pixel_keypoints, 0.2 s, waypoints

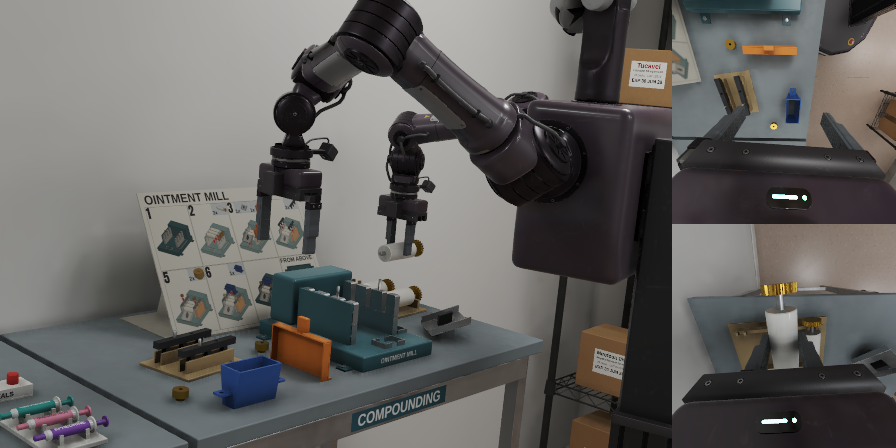R 147 57 2226, -8 98 17, 76 17 -63, 39. L -83 26 1565, -8 98 17, 66 18 -73, 110. Base. Camera 549, 8 -98 -17

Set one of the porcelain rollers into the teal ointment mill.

R564460500551531499569537501 L452415500472534500423512500 B500500500
